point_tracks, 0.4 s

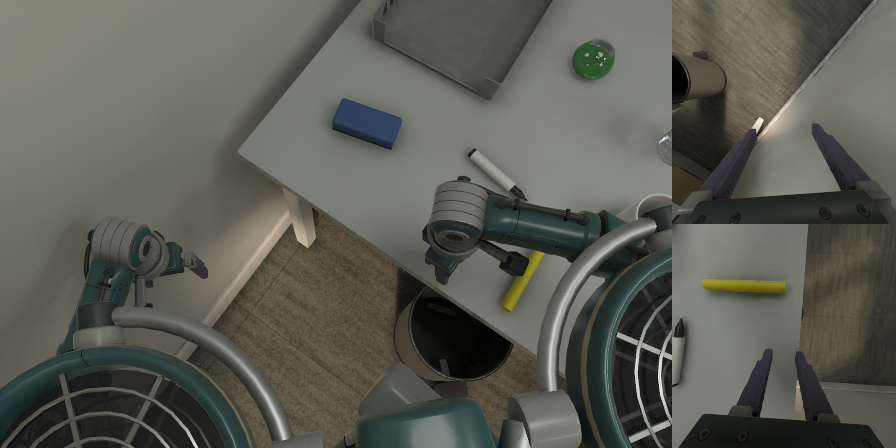R 175 66 818, 16 35 92, -60 77 -19, 33. L -265 88 884, 0 28 96, -99 16 -5, 80. Camera 1605, 0 -28 -96
0: (453.2, 240.8, 0.707)
1: (459.3, 252.3, 0.823)
2: (439.9, 279.6, 0.813)
10: (150.2, 260.4, 0.769)
11: (144.1, 281.1, 0.882)
12: (204.6, 270.9, 0.886)

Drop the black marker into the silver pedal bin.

0: (494.6, 178.5, 0.731)
1: (488.6, 196.3, 0.850)
2: (468.3, 220.4, 0.840)
10: (150.0, 260.3, 0.768)
11: (143.9, 280.9, 0.881)
12: (204.5, 270.8, 0.886)
